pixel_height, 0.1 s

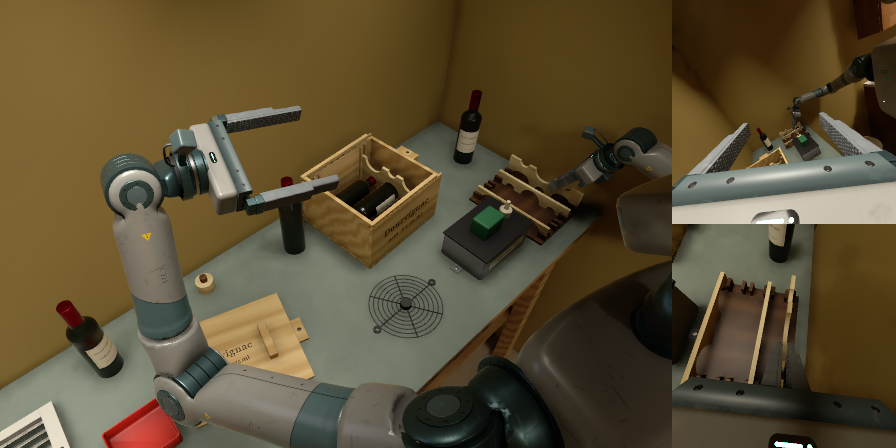R 595 932 1003, -31 85 43, 75 -6 66, 8. L -48 461 586, 87 14 46, 42 27 -87, 128. Base. Camera 989, -1 73 68, 100 2 0

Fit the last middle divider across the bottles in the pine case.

R555181065500500500492 L305152518498498497460 B500500500
